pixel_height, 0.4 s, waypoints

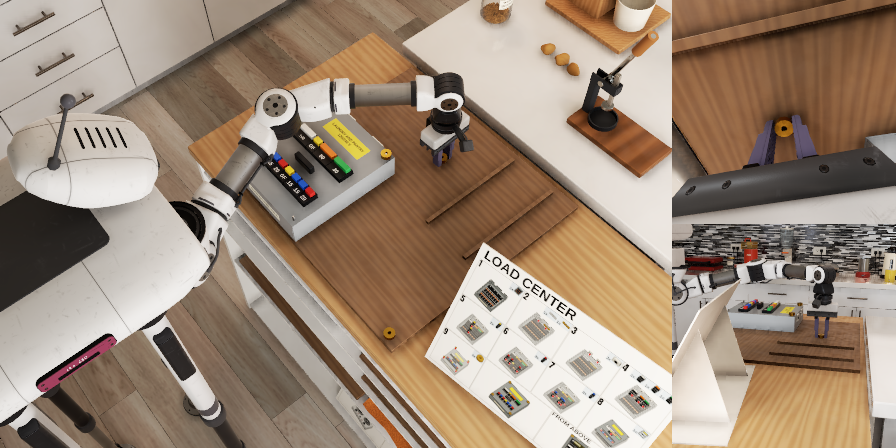R 161 1449 1107, 0 100 0, -76 0 -65, 23. Base. Camera 1476, -5 84 54, 100 6 0

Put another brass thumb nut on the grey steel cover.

R436143089500454500477
